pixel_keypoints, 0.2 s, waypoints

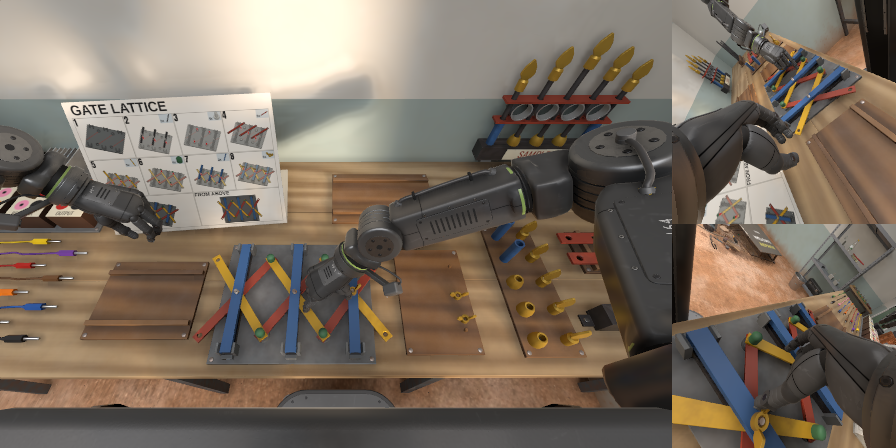R -18 153 563, 0 57 82, -93 29 -20, 51, tips 18 -4 105, 12 83 105, 6 36 62, -8 34 56, -18 33 50. L -361 20 531, -1 57 82, -100 0 -1, 20, tips 13 -23 104, 20 -56 105, 6 -56 105, -8 -34 56, -18 -33 50. Base. Head 0 55. Camera 597, 0 -57 -82

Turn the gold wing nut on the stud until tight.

R487565514504595512474613513t497504501i501500501m500500500r500500500l501500500 L264450502296514502318514502i500501500m500500500r500500499l500500500 B500500500 E503498
